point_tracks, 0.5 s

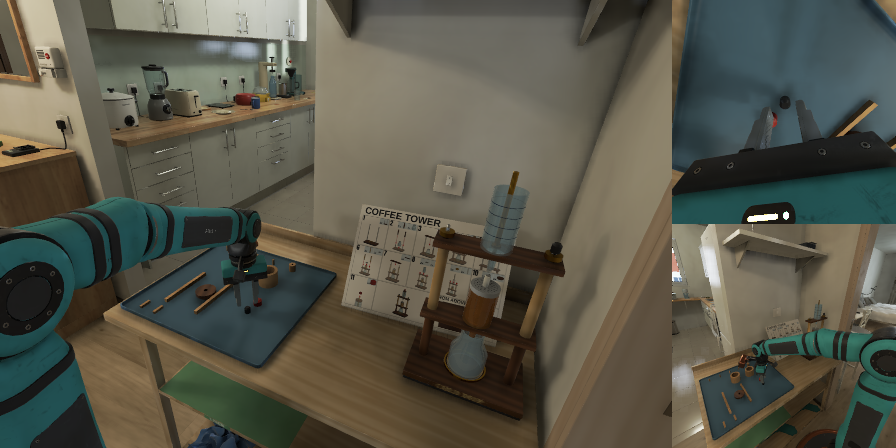R -242 205 979, -4 90 44, -94 12 -32, 33. Base. Camera 676, 4 -90 -44
0: (242.7, 260.8, 0.926)
1: (256.0, 296.6, 0.987)
2: (236.1, 300.2, 0.970)
base: (0.000, 0.000, 0.000)

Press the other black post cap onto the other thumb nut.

0: (242.5, 261.7, 0.927)
1: (255.6, 297.2, 0.989)
2: (235.8, 300.8, 0.972)
